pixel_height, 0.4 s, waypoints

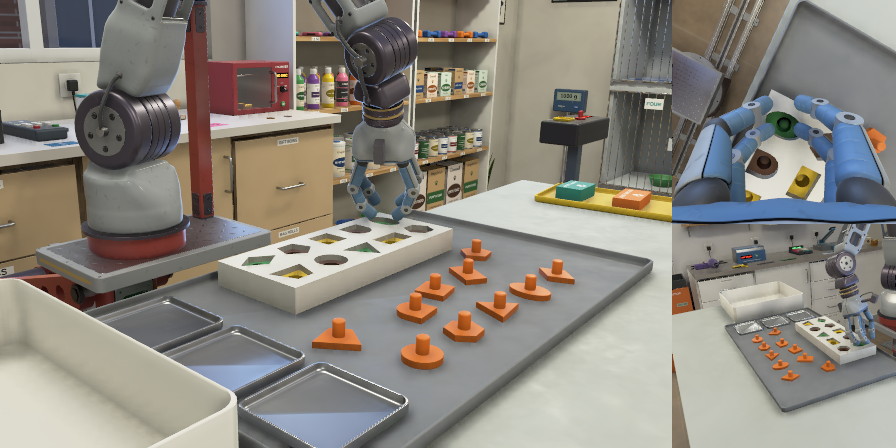R 82 253 1021, 8 94 34, 97 0 -22, 23, tips 18 -19 146, 18 19 147, -18 19 146, -18 -19 147. Base. Camera 318, 0 27 96, 100 -1 0

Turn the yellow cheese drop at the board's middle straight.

R385202067500500500501t500499500i500500500m500501500r500499500 B500500500
